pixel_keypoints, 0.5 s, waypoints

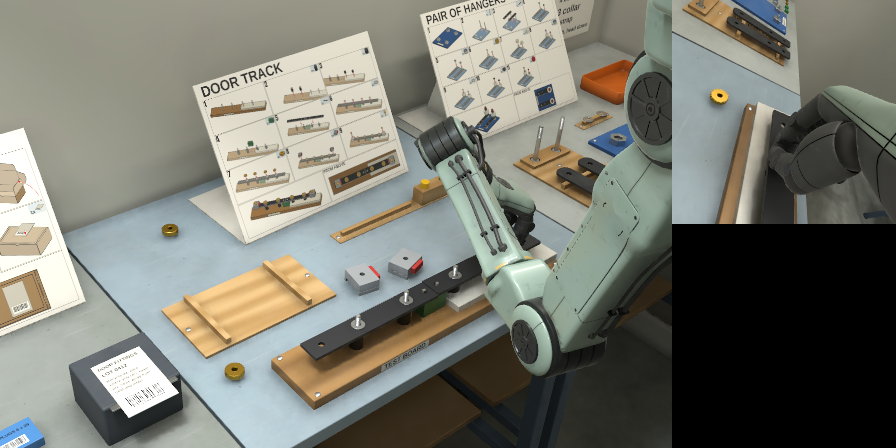R 269 33 1506, -3 81 59, 93 -19 30, 0, tips 32 61 140, 30 70 149, 8 82 151, -13 52 68. Base. Camera 1812, 4 -82 -57

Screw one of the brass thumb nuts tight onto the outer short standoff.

R664446497639539491669530500t488464509i501515501m500507499r500498508 B500500500
